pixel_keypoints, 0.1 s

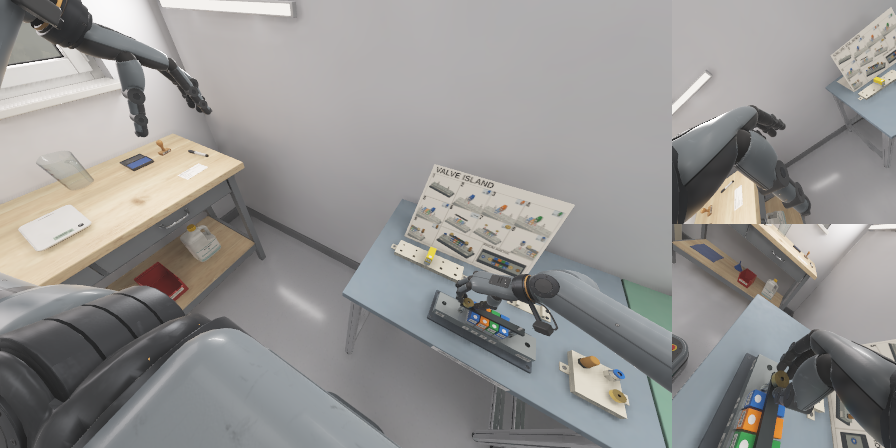R 379 219 632, 0 68 74, -74 -49 45, 21, tips 14 29 123, 25 67 124, 6 65 123, -13 40 61. L -295 -196 408, 0 68 73, -51 63 -58, 96, tips 17 13 122, 29 -106 123, 6 -107 125, -18 -107 121. Base. Camera 720, 0 -68 -73

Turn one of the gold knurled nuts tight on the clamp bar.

R654583500642618506623609495t501498500i500503500m500502500r500500500 L295209503 B500500500
